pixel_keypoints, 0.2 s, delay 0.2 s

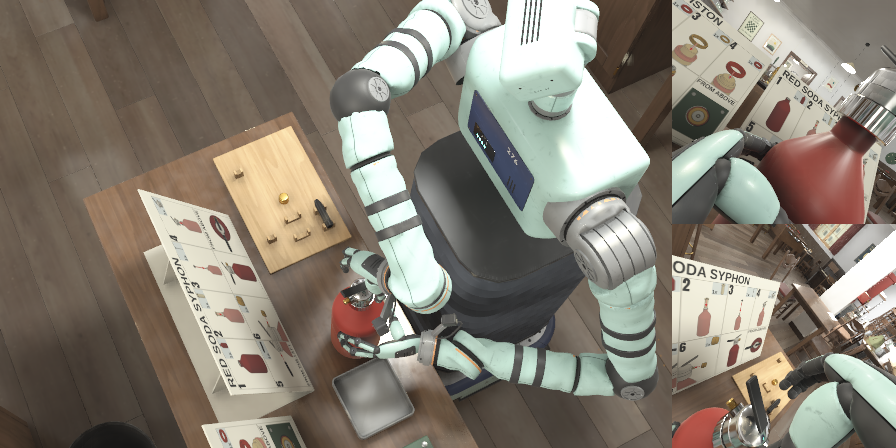R 45 98 1444, -3 39 92, -67 -69 28, 62, tips 12 2 104, 18 77 105, 4 77 105. L 50 176 1595, -66 -65 37, 75 -60 28, 81, tips 13 14 101, 18 -91 103, 4 -91 105. Base. Camera 1677, 2 -40 -91

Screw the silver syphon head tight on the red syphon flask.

R528566538545621537504583533t500500500i500500500m500500500 L570708500544616500507664501t500495501i500506503m500504501 B500500500
